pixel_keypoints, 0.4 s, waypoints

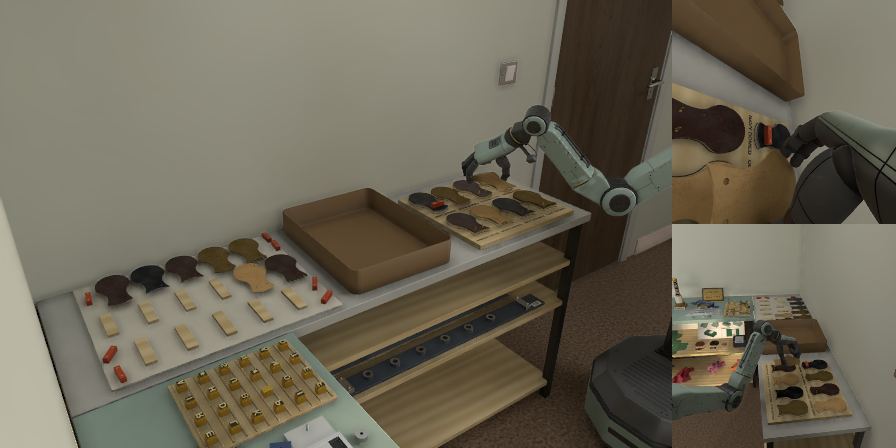R 484 -151 1872, 13 58 80, -98 -3 18, 86, tips 19 3 148, 31 108 150, 8 108 150, -13 48 78. Base. Camera 879, -2 -89 -45

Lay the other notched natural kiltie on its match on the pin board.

R652419518663458517634455516t500502500i500498500m500500500r500500500
